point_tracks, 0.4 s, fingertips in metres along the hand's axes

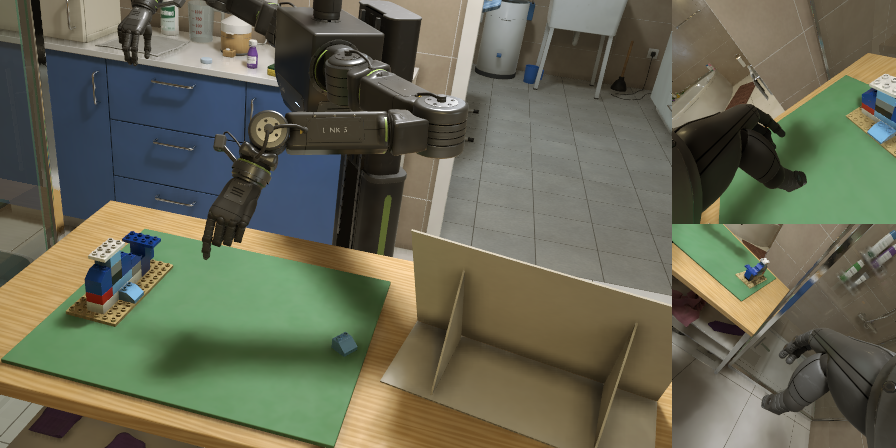R -483 -410 1677, -9 88 47, -28 43 -86, 53, tips 13 6 104, 20 72 106, 6 72 105, -8 34 55, -18 33 50. L -199 32 1129, -29 81 51, 28 -43 86, 36, tips 13 -6 104, 12 -72 105, 5 -36 62, -8 -34 55, -18 -33 50. Base. Camera 742, 9 -88 -47
0: (136.7, 6.4, 1.620)
1: (146.5, 53.2, 1.708)
2: (130.9, 59.9, 1.645)
3 thumb: (0.013, 0.006, 0.104)
4 index: (0.020, 0.072, 0.106)
5 middle: (0.006, 0.072, 0.105)
6 ring: (-0.008, 0.034, 0.055)
7 little: (-0.018, 0.033, 0.050)
10: (229.8, 181.4, 1.068)
11: (222.0, 235.0, 1.153)
12: (207.3, 250.6, 1.105)
13 thumb: (0.013, -0.006, 0.104)
14 index: (0.012, -0.072, 0.105)
15 middle: (0.005, -0.036, 0.062)
16 ring: (-0.008, -0.034, 0.055)
17 little: (-0.018, -0.033, 0.050)
base: (0.000, 0.000, 0.000)

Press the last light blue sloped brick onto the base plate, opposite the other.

0: (136.8, 6.4, 1.620)
1: (146.5, 53.2, 1.708)
2: (131.0, 59.8, 1.645)
7 little: (-0.017, 0.033, 0.050)
10: (214.7, 178.1, 1.074)
11: (208.3, 231.5, 1.159)
12: (191.9, 246.4, 1.111)
13 thumb: (0.013, -0.005, 0.104)
15 middle: (0.005, -0.036, 0.061)
17 little: (-0.018, -0.033, 0.049)
base: (-0.001, 0.001, 0.032)
